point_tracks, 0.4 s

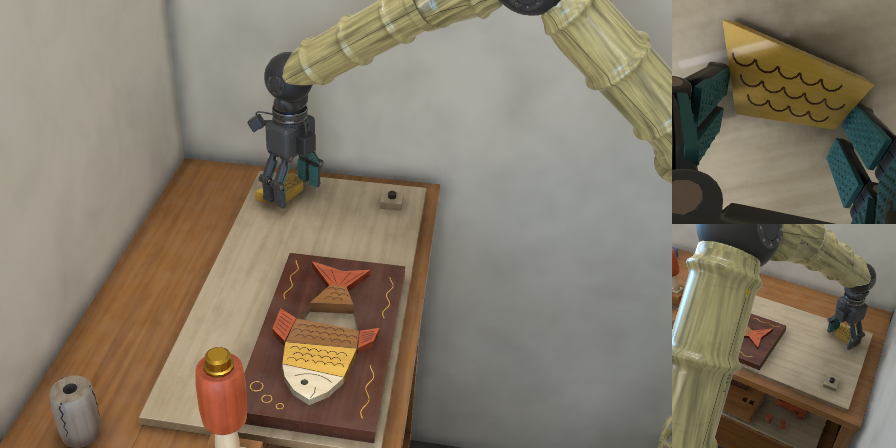R -84 -69 1572, -1 81 58, 65 -44 62, 84. Base. Camera 906, 0 -81 -58
0: (289.6, 131.6, 1.502)
1: (272.2, 198.1, 1.540)
2: (309.1, 175.7, 1.604)
base: (0.000, 0.000, 0.000)

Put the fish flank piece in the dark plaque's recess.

0: (291.3, 117.1, 1.452)
1: (278.6, 186.7, 1.489)
2: (306.5, 163.1, 1.556)
